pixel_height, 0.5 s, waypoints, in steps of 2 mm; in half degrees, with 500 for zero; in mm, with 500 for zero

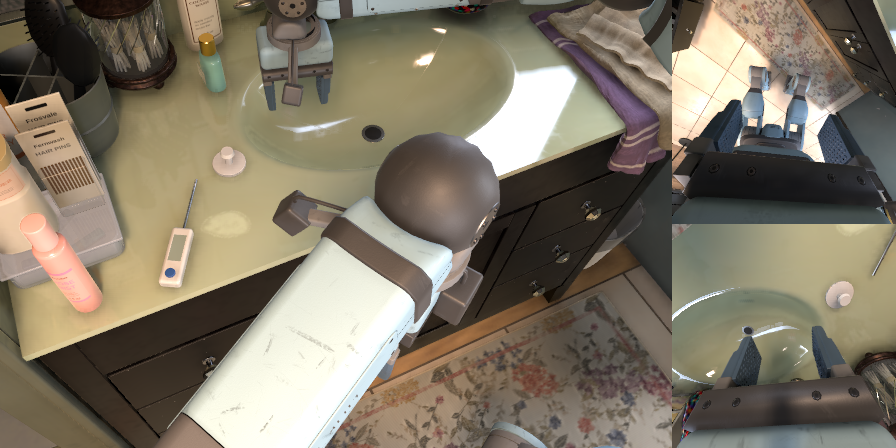R -38 622 629, 1 100 0, -98 0 -20, 64. L 72 476 219, 0 100 0, 54 0 84, 94. Camera 1709, 3 84 54, 100 -3 0

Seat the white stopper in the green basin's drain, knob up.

R225136502501553501492 L401310617
